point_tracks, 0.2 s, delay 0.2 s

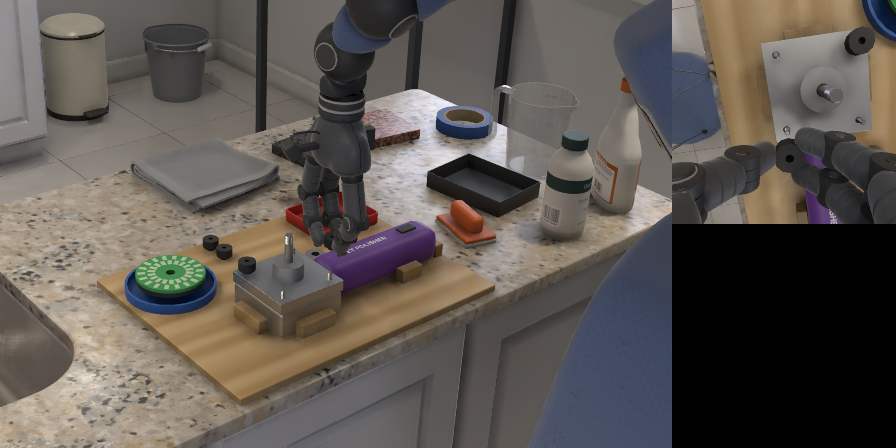R -1 15 1526, -5 88 46, -47 -43 77, 12, tips 0 -17 176, 15 18 178, -15 17 178. Base. Camera 1784, 4 -88 -47
0: (338.2, 153.9, 1.470)
1: (339.5, 239.5, 1.513)
2: (328.6, 229.3, 1.538)
3: (0.000, -0.017, 0.176)
4: (0.015, 0.018, 0.178)
5: (-0.015, 0.017, 0.178)
base: (0.000, 0.000, 0.000)

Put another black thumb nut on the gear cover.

0: (335.8, 164.1, 1.474)
1: (335.4, 247.2, 1.522)
2: (328.5, 240.7, 1.537)
3: (0.000, -0.008, 0.173)
4: (0.015, 0.011, 0.176)
5: (-0.015, 0.010, 0.175)
